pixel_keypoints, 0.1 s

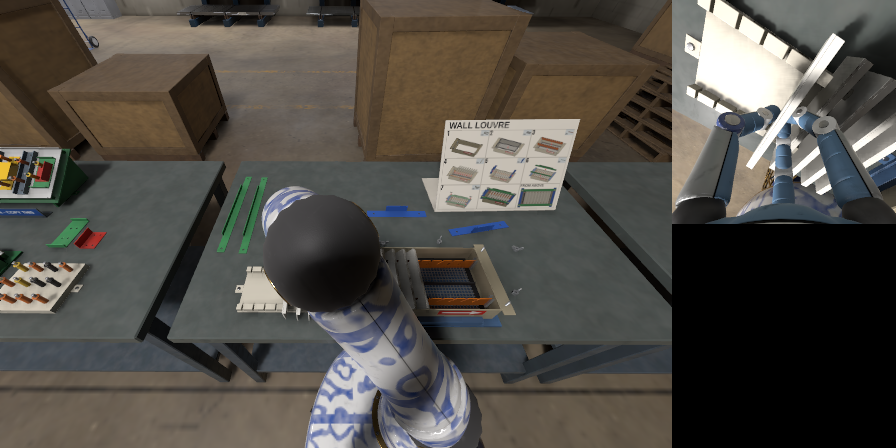R -130 157 716, -18 65 74, 98 12 13, 2, tips 0 -13 147, 5 3 147, -7 3 146. Base. Head 0 49. Camera 1546, 0 -66 -75

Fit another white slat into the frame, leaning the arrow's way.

R454532451448570457456571457t500514493i483490488m517491489 B500500500
